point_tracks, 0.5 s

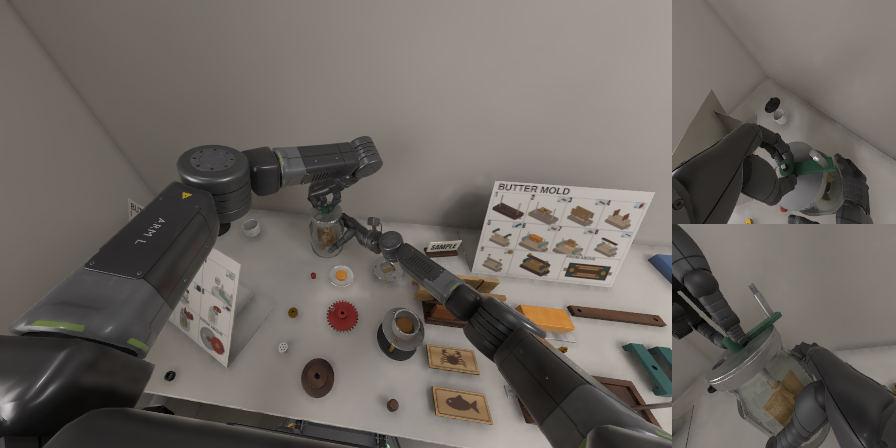R -23 29 760, -93 25 28, 1 -72 69, 96, tips 15 -31 111, 21 125 112, 4 125 113, -13 126 109, -30 122 88. L -31 -54 682, 0 68 74, 95 24 -22, 17, tips 16 -30 124, 25 -62 125, 7 -63 125, -10 -43 56, -22 -42 51. Base. Head 7 46. Camera 651, 0 -69 -72
0: (362.3, 222.8, 0.727)
1: (327.7, 245.1, 0.720)
2: (328.8, 219.5, 0.801)
3: (0.015, -0.031, 0.111)
4: (0.021, 0.125, 0.112)
5: (0.004, 0.125, 0.113)
6: (-0.013, 0.126, 0.109)
7: (-0.030, 0.122, 0.088)
10: (323.2, 172.2, 0.594)
11: (330.5, 206.7, 0.678)
12: (319.1, 204.0, 0.687)
13: (0.016, -0.030, 0.124)
14: (0.025, -0.062, 0.125)
15: (0.007, -0.063, 0.125)
16: (-0.010, -0.043, 0.056)
17: (-0.022, -0.042, 0.051)
base: (0.000, 0.000, 0.000)
head: (0.124, 0.799)

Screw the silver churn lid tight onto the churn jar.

0: (362.3, 222.8, 0.727)
1: (327.7, 245.2, 0.720)
2: (328.9, 219.5, 0.800)
4: (0.021, 0.124, 0.111)
6: (-0.013, 0.125, 0.109)
7: (-0.029, 0.122, 0.088)
10: (323.3, 175.6, 0.605)
11: (328.2, 209.1, 0.689)
12: (321.5, 207.6, 0.694)
13: (0.020, -0.061, 0.111)
14: (0.021, -0.046, 0.119)
15: (0.006, -0.047, 0.118)
17: (-0.022, -0.042, 0.050)
head: (0.124, 0.796)
